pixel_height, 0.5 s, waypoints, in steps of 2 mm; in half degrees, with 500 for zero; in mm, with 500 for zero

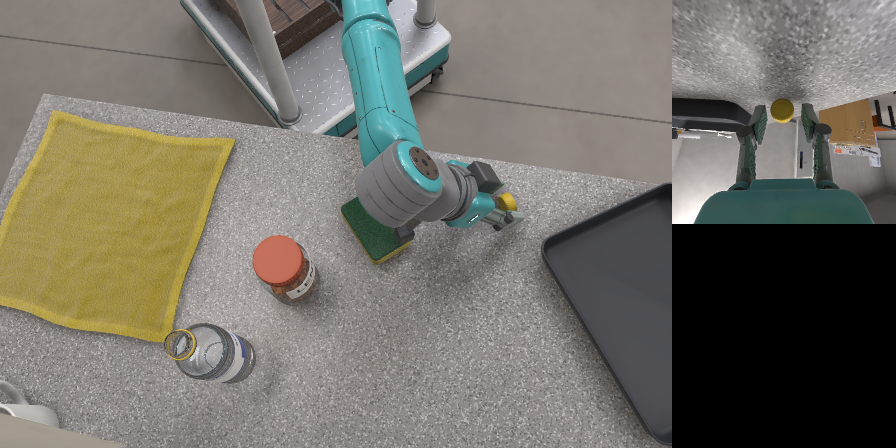R 154 726 268, 62 76 18, -38 10 92, 45. Camera 1664, -10 94 32, 99 11 0

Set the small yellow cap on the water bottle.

R499204466518499485500
